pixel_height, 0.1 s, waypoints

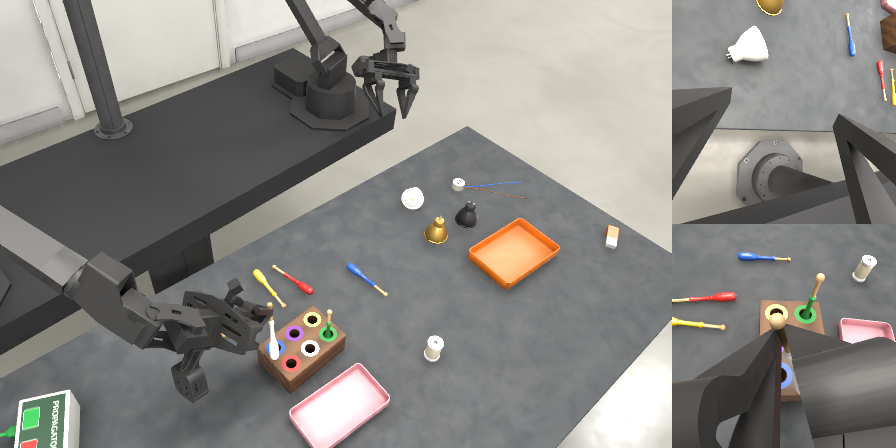R -69 709 490, 66 56 50, 73 -32 -61, 4. L 161 687 1019, 8 72 -69, -83 -34 -45, 66. Camera 855, 4 72 70, 100 -6 0

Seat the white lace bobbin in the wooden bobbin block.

R285309154527526502496 L391112168500500500500
